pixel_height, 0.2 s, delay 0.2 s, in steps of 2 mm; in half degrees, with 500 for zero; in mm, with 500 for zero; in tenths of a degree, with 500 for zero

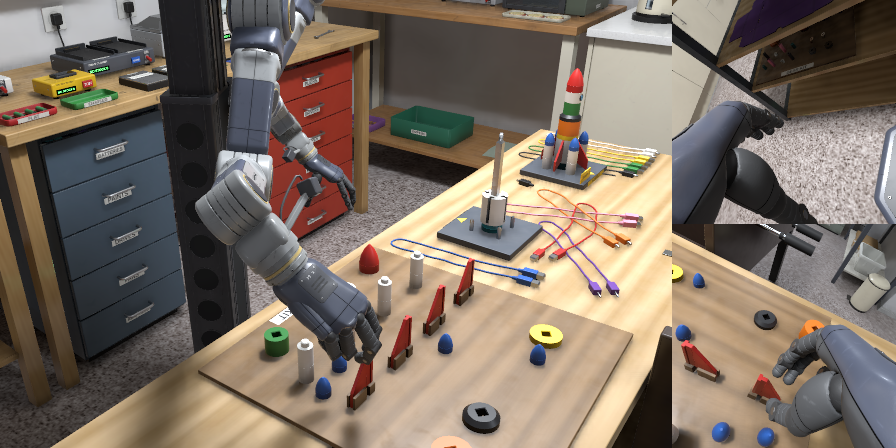R 13 531 705, 18 96 24, 81 0 -59, 22, tips 15 28 124, 23 66 125, 6 66 126, -10 41 66, -22 39 59. L -28 777 1650, 0 100 0, -99 0 13, 96, tips 15 12 123, 21 -106 124, 4 -106 125, -13 -107 122, -28 -104 102. Base. Camera 1428, -1 45 89, 100 1 0

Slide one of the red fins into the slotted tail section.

R358373427500500500501t500500500i500500500m501500500l500500500 L328203326 B500500500
